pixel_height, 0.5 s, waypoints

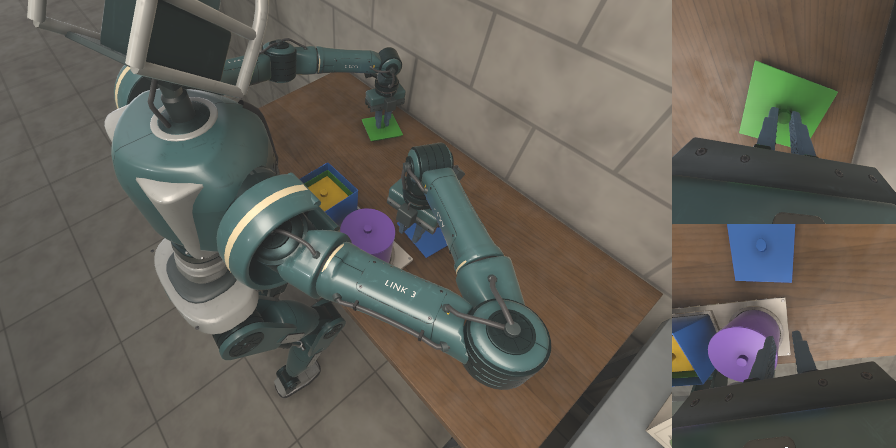R 143 650 421, 0 100 0, 72 0 -70, 24. L 131 784 928, 0 100 0, 94 0 34, 17. Base. Camera 811, -2 83 56, 100 2 0

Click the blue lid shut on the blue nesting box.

R425219115500517500513 L377111103500517499495 B500500500
